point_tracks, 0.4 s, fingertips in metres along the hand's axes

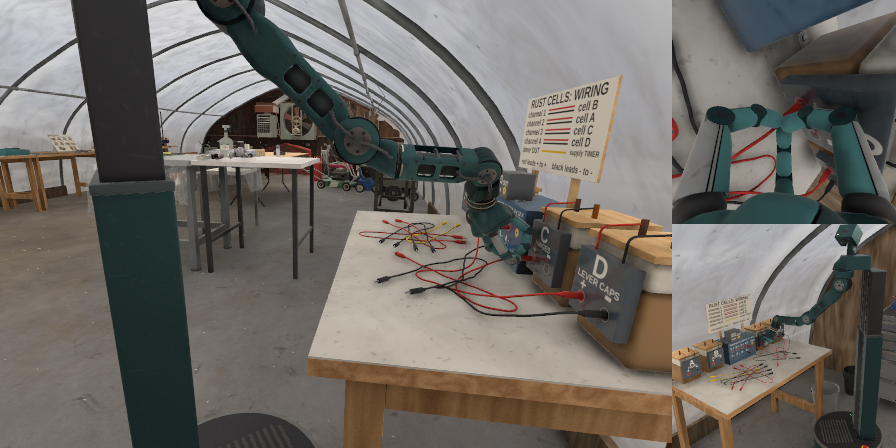R 419 79 767, 61 79 4, 31 -19 -93, 2, tips 0 -10 137, 5 3 133, -10 6 137. Base. Camera 327, 2 -97 -25
0: (487.2, 216.0, 0.762)
1: (514.3, 258.1, 0.777)
2: (522.1, 257.2, 0.757)
3 thumb: (0.000, -0.010, 0.137)
4 index: (0.005, 0.003, 0.133)
5 middle: (-0.010, 0.006, 0.137)
base: (0.000, 0.000, 0.000)

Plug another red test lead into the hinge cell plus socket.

0: (491.9, 215.7, 0.760)
1: (520.2, 257.3, 0.775)
2: (527.4, 256.4, 0.756)
3 thumb: (0.000, 0.000, 0.130)
4 index: (-0.001, -0.001, 0.129)
5 middle: (0.002, -0.001, 0.128)
